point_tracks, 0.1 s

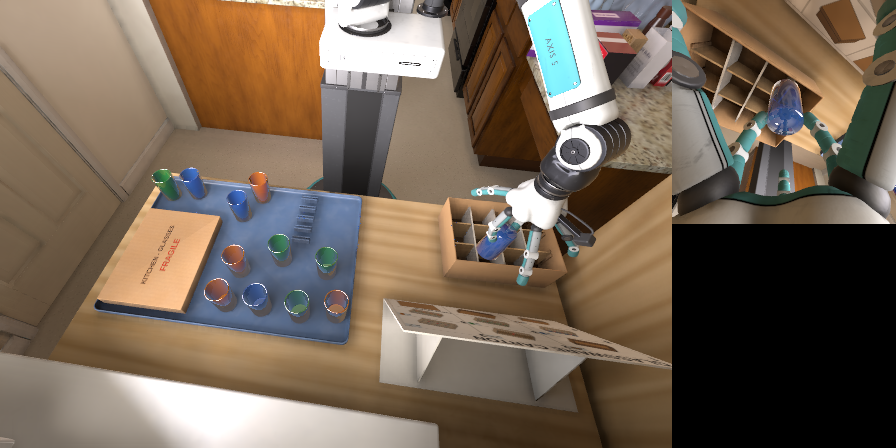R 378 21 666, -2 56 83, -89 -39 25, 158, tips 0 -118 127, 111 -36 129, 20 26 152, -69 95 129, -28 -9 153. Base. Camera 1552, 2 -56 -83
0: (540.0, 197.9, 0.567)
1: (551.9, 249.4, 0.644)
2: (467.8, 217.0, 0.688)
3: (0.000, -0.118, 0.127)
4: (0.111, -0.036, 0.129)
5: (0.020, 0.026, 0.152)
6: (-0.069, 0.095, 0.129)
7: (-0.028, -0.009, 0.153)
base: (0.000, 0.000, 0.000)

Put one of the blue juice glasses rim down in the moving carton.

0: (568.7, 199.8, 0.566)
1: (576.8, 252.3, 0.642)
2: (491.6, 217.5, 0.688)
4: (0.111, -0.036, 0.130)
5: (0.016, 0.023, 0.151)
7: (-0.024, -0.007, 0.152)
